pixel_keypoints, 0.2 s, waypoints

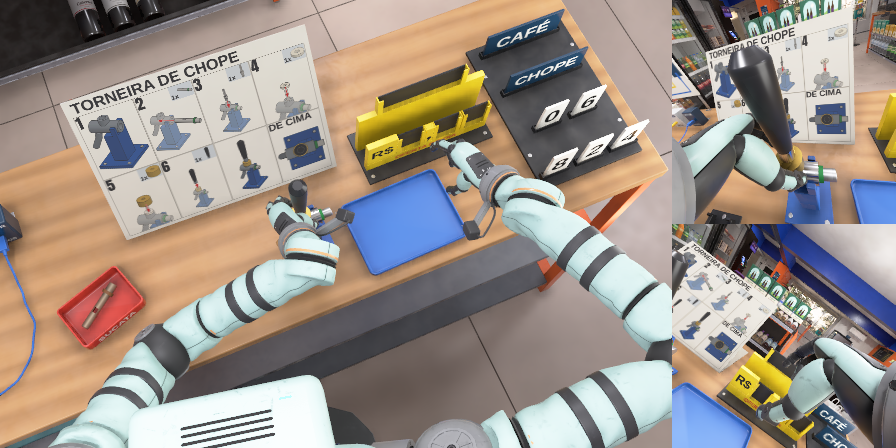R 174 -91 1230, -34 9 94, -36 -93 -4, 40, tips 12 3 104, 13 76 105, 5 36 62. L -61 -16 1289, 28 -6 96, 83 52 -21, 39, tips 13 -13 105, 18 -65 105, 3 -65 106. Base. Camera 2197, 0 -35 -94

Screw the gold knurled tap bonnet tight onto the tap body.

R643396500612441500599390500t500500500i500500500m500500500 L443494499476495503453477499t500496499i500503499m500502499 B500500500
